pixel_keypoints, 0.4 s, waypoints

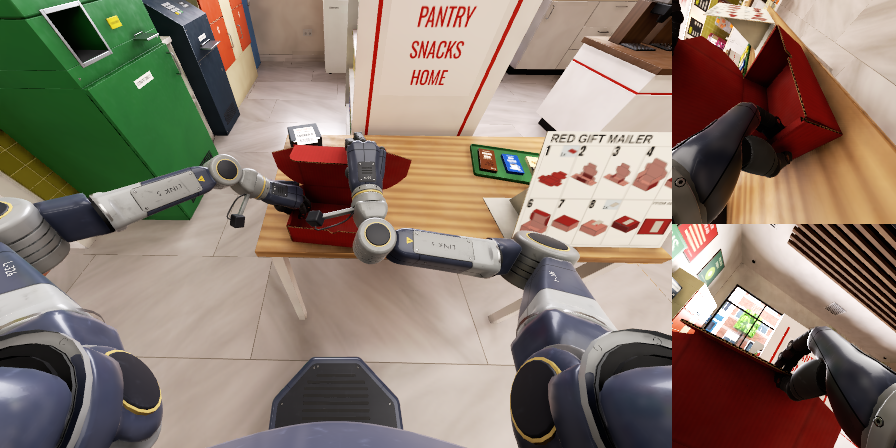R 36 -165 520, -8 -46 88, 2 -89 -46, 2, tips 15 40 123, 23 56 125, 6 57 124, -11 44 56, -22 42 51. L -115 -30 662, 9 37 92, -99 8 7, 3, tips 11 -38 123, 23 -55 124, 4 -58 124, -11 -44 56, -22 -42 51. Base. Head 0 52. Camera 1345, 0 -61 -79

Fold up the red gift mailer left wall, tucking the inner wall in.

R520448605513409546514401547t502504499i500498499m500497499r500499500l501500501 L448456510458486507462485508t509468484i497513494m501514492r500500500l500500500 B500500500 E499499
